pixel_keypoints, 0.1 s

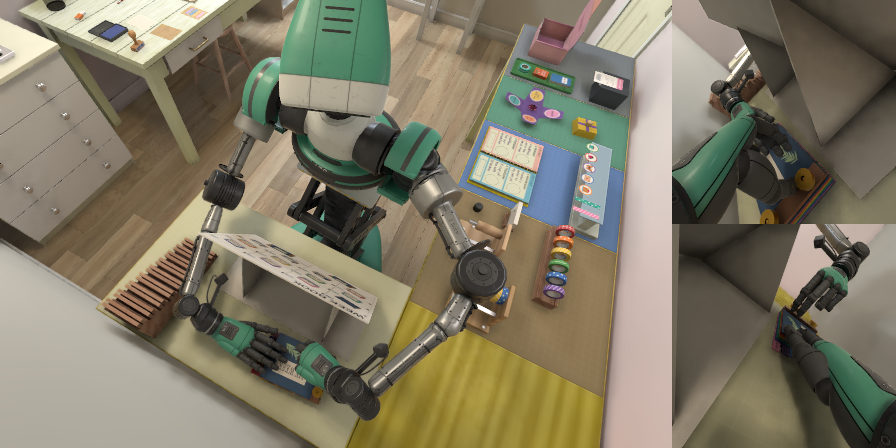R -210 326 913, 30 59 74, 85 19 -49, 30, tips 55 104 75, 27 143 97, 5 153 102, -19 145 98, -40 123 85. L -50 334 827, -15 42 89, 75 64 -18, 34, tips 11 -21 124, 24 -70 125, 6 -70 125, -10 -40 66, -21 -39 60. Base. Camera 1739, 5 -49 -87

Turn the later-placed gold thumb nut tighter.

R402659512418674513427682523t500500500i503498502m493478517r498489511l500500500 L482680516484697515470677513t502495499i500500500m500500500r500500500l501500500 B500500500
